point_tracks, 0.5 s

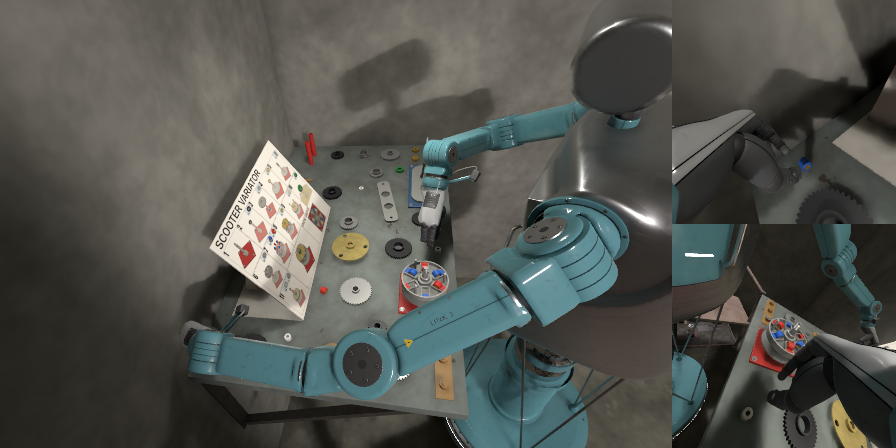R 255 42 907, 19 75 63, -51 63 -59, 10, tips 15 29 125, 15 65 126, 6 43 74. L -283 266 807, 14 42 90, 94 22 -25, 13, tips 15 -27 124, 16 -66 125, 6 -44 74. Base. Camera 757, -12 -72 -69
0: (431.8, 202.9, 0.831)
1: (434.3, 235.3, 0.915)
2: (430.4, 242.8, 0.898)
3: (0.015, 0.029, 0.125)
4: (0.015, 0.065, 0.126)
5: (0.006, 0.043, 0.074)
10: (186.6, 330.1, 0.699)
11: (219.6, 339.5, 0.803)
12: (207.5, 335.3, 0.811)
13: (0.015, -0.027, 0.124)
14: (0.016, -0.066, 0.125)
15: (0.006, -0.044, 0.074)
base: (0.000, 0.000, 0.000)

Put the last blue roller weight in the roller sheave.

0: (431.8, 202.9, 0.831)
1: (434.3, 235.3, 0.916)
2: (430.4, 242.8, 0.898)
3: (0.015, 0.030, 0.125)
4: (0.015, 0.064, 0.126)
10: (189.3, 327.7, 0.710)
11: (221.6, 337.2, 0.814)
12: (209.5, 333.1, 0.822)
14: (0.015, -0.066, 0.125)
